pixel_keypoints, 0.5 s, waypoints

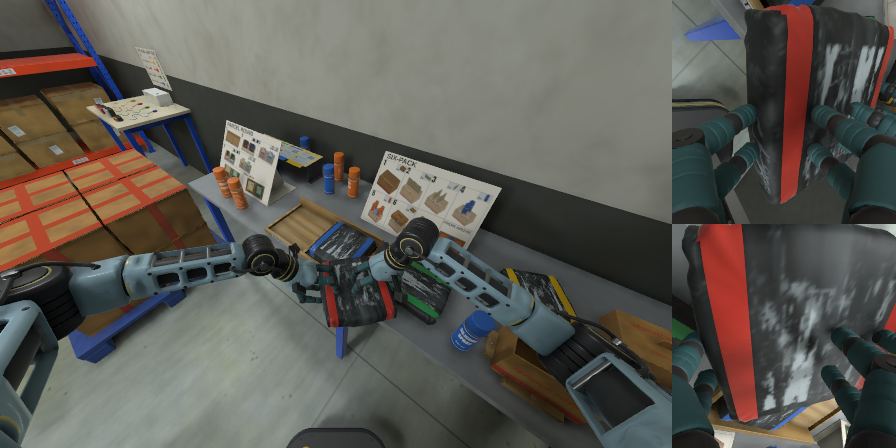R 91 159 607, -32 59 74, -93 -6 -36, 96, tips 18 -66 129, 19 46 133, -19 41 133, -19 -67 129. L -27 174 602, 59 50 63, 79 -53 -31, 42, tips 19 29 131, 19 -29 131, -19 -29 131, -19 29 131. Base. Head 0 44. Camera 1532, 0 -72 -70

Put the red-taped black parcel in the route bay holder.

R551556499546586497512588499t500510503i500506500m500511499r500511504 L460571499498588501485599494t500500500i500515497m500517496r500500500 B539584441
